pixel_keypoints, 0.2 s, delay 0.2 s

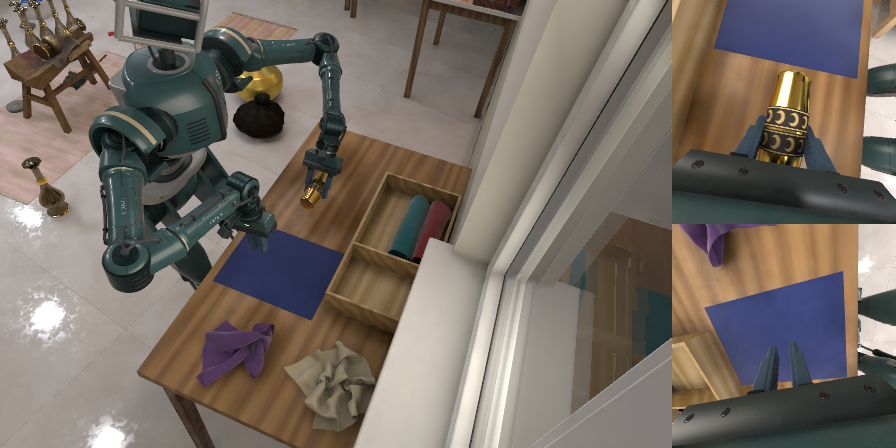R -201 59 1230, 7 69 72, -92 -23 31, 16. L -61 -99 1438, -24 90 36, -91 -34 23, 48. Base. Camera 1102, 6 -65 -76

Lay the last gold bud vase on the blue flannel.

R414484500 L487396500469447498486457500 B500500500
